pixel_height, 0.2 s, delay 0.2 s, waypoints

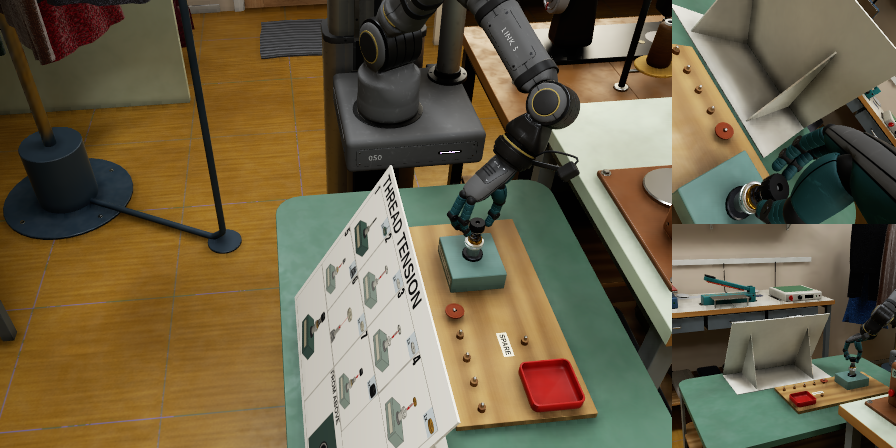R 213 721 792, 0 100 1, -93 1 -36, 30, tips 12 18 104, 20 60 105, 5 61 105. Base. Camera 840, -1 67 74, 100 2 0

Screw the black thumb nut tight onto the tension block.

R476223119499385499501t500499500i500499500m500499500 B500500500
